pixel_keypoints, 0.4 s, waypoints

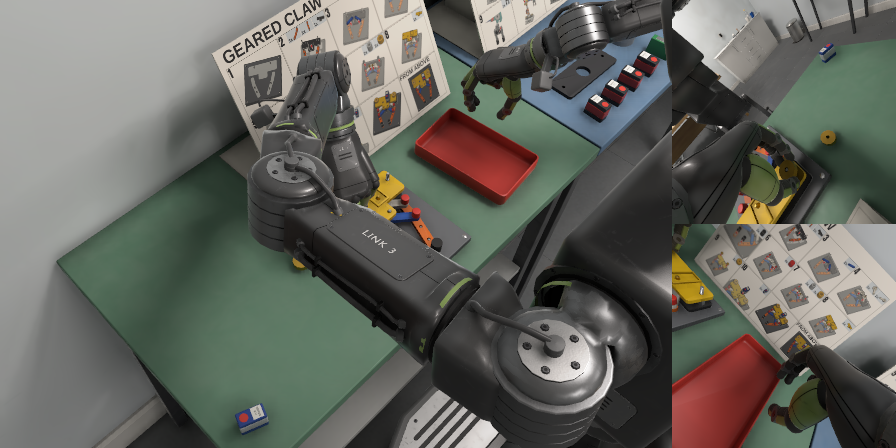R 268 -205 1164, 0 57 82, -86 -41 29, 36, tips 15 21 124, 23 72 126, 7 72 125, -10 40 66, -21 39 60. L 5 -15 1046, -1 57 82, -36 -76 53, 20, tips 16 -25 125, 25 -59 125, 6 -61 125, -10 -43 56, -22 -42 51. Base. Camera 915, 0 -57 -82

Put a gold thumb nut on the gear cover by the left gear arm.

R664246500666335499634316501t500500500i500500500m500500500r500500500l500500500 L505407498490468497518493499t500507499i500487499m500491500r500502503l500502504 B500500500
